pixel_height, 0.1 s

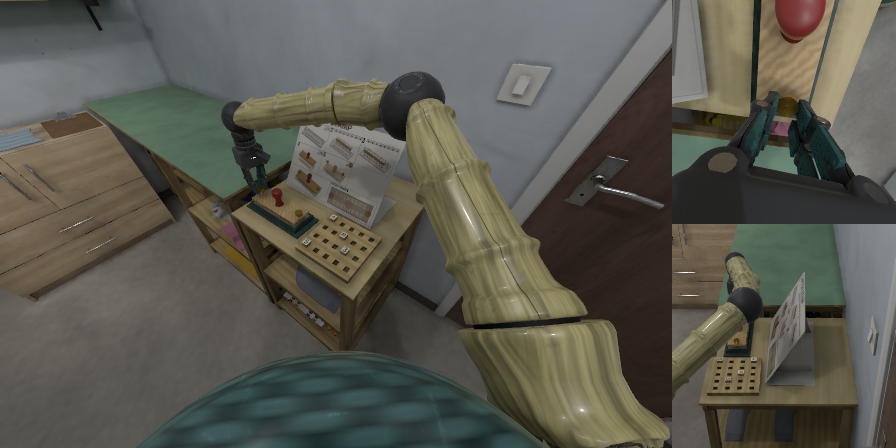R -280 475 664, 0 100 0, -71 0 -70, 24. Head -5 46. Camera 565, 0 71 70, 100 0 0

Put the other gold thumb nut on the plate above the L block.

R257183089500500500490
